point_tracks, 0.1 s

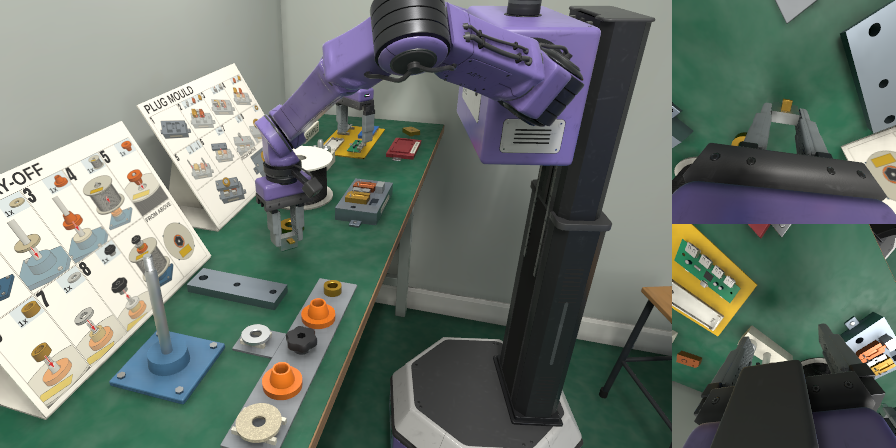R 49 -243 1389, 1 88 48, 60 38 -70, 94. L -96 22 1016, 1 88 48, -87 24 -44, 35. Base. Camera 553, -1 -88 -48
0: (354.1, 85.8, 1.332)
1: (340.6, 126.0, 1.429)
2: (367.5, 136.8, 1.349)
10: (282.3, 177.4, 0.959)
11: (272.6, 238.0, 1.004)
12: (298.4, 230.8, 1.028)
base: (0.000, 0.000, 0.000)

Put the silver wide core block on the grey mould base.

0: (354.3, 85.7, 1.332)
1: (340.7, 125.9, 1.429)
2: (367.6, 136.8, 1.349)
10: (282.0, 165.8, 0.948)
11: (280.7, 225.3, 1.001)
12: (290.3, 222.7, 1.010)
